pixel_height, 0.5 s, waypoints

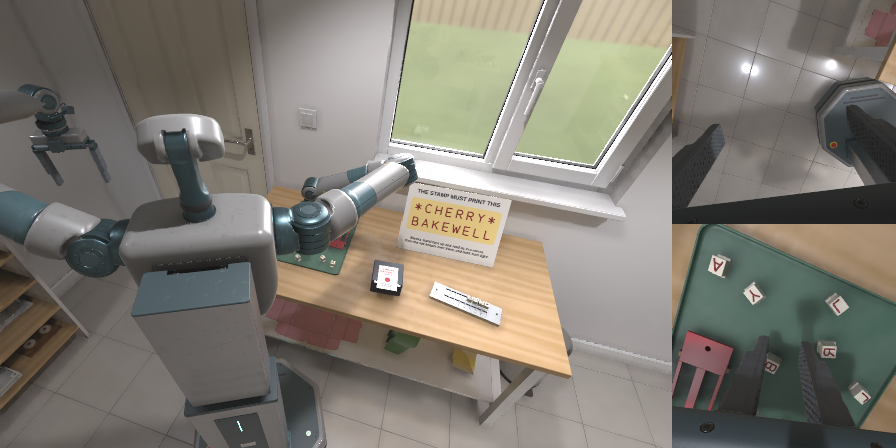R -58 1017 1017, 1 100 -1, -100 1 3, 32. L -784 655 893, 0 100 0, 98 0 18, 128. Base. Camera 1112, 3 67 74, 100 -4 0

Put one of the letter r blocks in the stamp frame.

R298239061501488501500 L082178456500500500500 B500500500
